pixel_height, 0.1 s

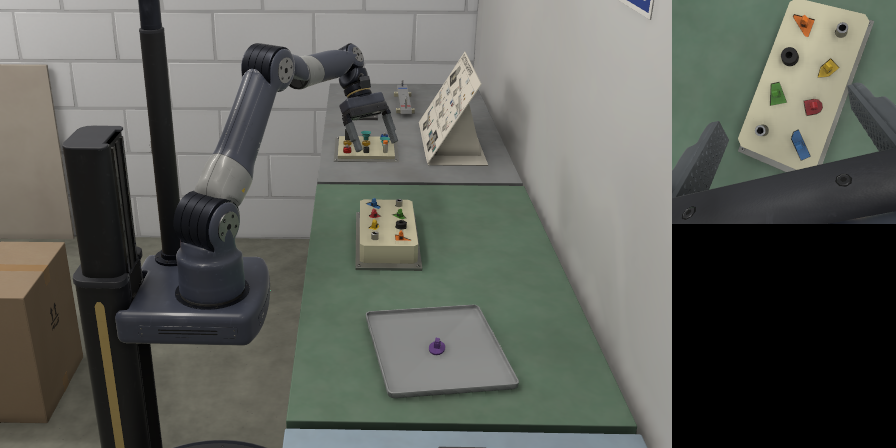R 99 688 1939, 32 82 -47, -84 2 -55, 99. Base. Camera 930, 0 43 90, 100 0 0

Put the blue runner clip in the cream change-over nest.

R376130280499508501511
